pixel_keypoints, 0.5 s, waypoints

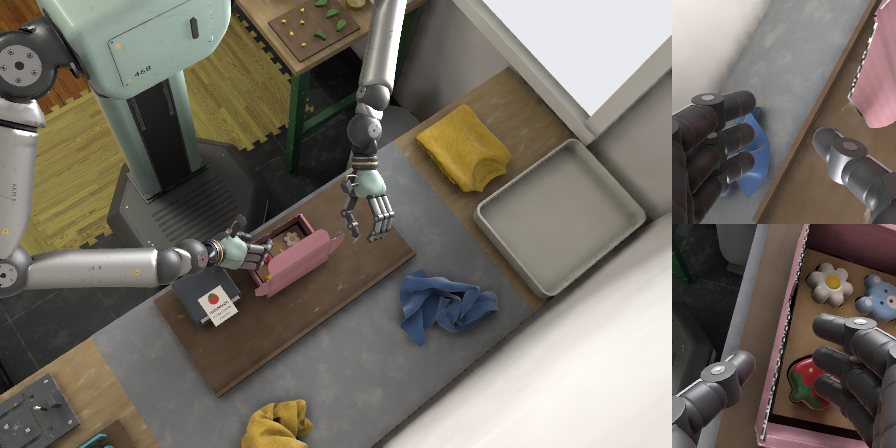R -198 49 1492, 47 -9 88, 77 52 -36, 37, tips 0 -28 145, 23 27 147, 0 27 147, -23 27 146. L 68 19 1416, 2 98 18, -81 -9 59, 38, tips 0 29 145, 23 -27 147, 0 -27 147, -23 -27 146. Base. Camera 1484, 11 -34 -93

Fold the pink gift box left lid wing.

R388539502408518503428540502t500500500i500499500m500500500r500498500 L523446495510519500534525498t500500500i500500500m500500500r500500500 B500500500
